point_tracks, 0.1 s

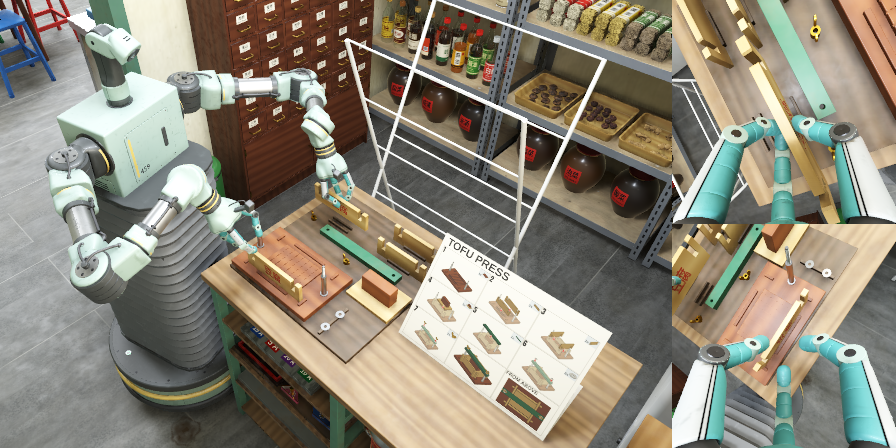R -216 44 1448, 52 59 61, -58 78 -26, 39, tips 0 -28 147, 24 14 146, -24 14 147. L 16 -70 1703, 29 86 43, -70 49 -52, 6, tips 0 18 146, 7 -5 144, -4 -5 145. Base. Camera 1243, 1 -72 -69
0: (219.3, 211.9, 1.374)
1: (257.0, 231.3, 1.456)
2: (242.6, 249.6, 1.440)
3: (0.000, -0.028, 0.147)
4: (0.024, 0.014, 0.146)
5: (-0.024, 0.014, 0.147)
10: (328.8, 163.1, 1.652)
11: (337.5, 201.5, 1.696)
12: (343.5, 197.4, 1.710)
13: (0.000, 0.018, 0.146)
14: (0.007, -0.005, 0.144)
15: (-0.004, -0.005, 0.145)
base: (0.000, 0.000, 0.000)

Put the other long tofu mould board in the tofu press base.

0: (219.2, 211.9, 1.374)
1: (257.0, 231.3, 1.456)
2: (242.6, 249.7, 1.440)
3: (0.000, -0.028, 0.146)
5: (-0.024, 0.014, 0.146)
10: (328.9, 158.6, 1.640)
11: (338.3, 196.9, 1.686)
12: (343.0, 193.7, 1.697)
13: (0.000, 0.005, 0.140)
14: (-0.005, 0.003, 0.136)
15: (0.009, 0.006, 0.135)
